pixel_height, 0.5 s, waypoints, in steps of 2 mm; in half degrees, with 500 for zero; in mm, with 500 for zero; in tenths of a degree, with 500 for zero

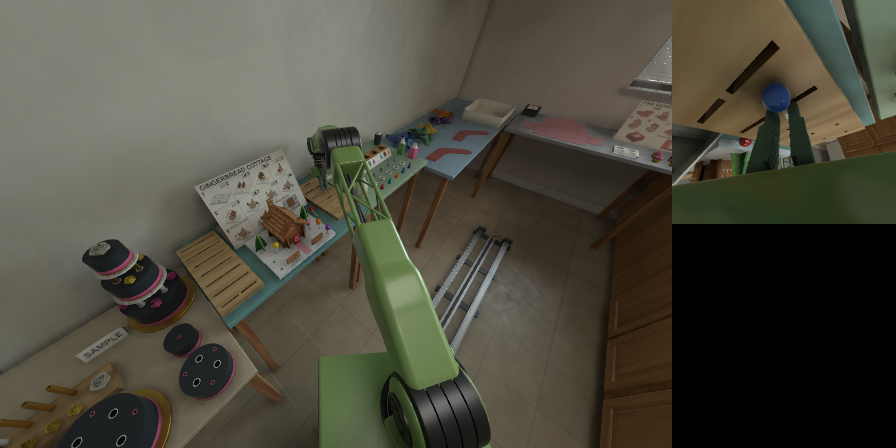R -62 756 998, 15 89 -43, 94 0 33, 13. Base. Camera 1633, 0 71 70, 100 0 0

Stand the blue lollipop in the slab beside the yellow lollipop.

R324190438500500500487 B500500500
